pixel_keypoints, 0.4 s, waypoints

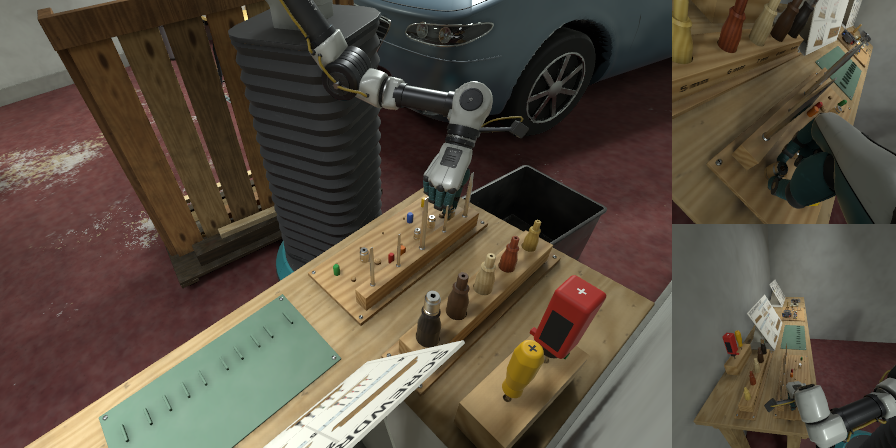R 247 -31 843, 11 74 66, -58 59 -56, 8, tips 15 29 125, 15 60 126, 7 44 74, -10 40 66, -21 39 60. Base. Camera 598, -9 -73 -68

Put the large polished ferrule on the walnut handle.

R617404495615470492610477498t501509497i501492497m500500495r500500496l501501496 B500500500
